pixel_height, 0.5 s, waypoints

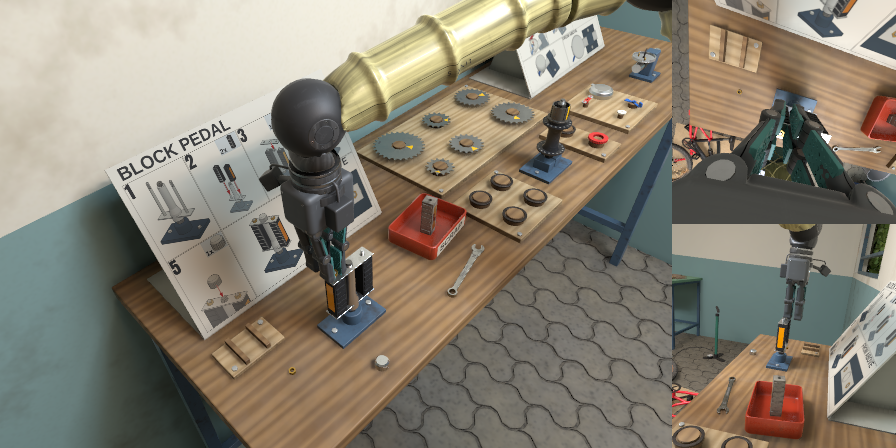R -46 519 507, 0 100 0, 72 0 70, 9. Camera 667, -4 66 75, 100 6 0

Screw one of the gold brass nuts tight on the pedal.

R320264154500406500515
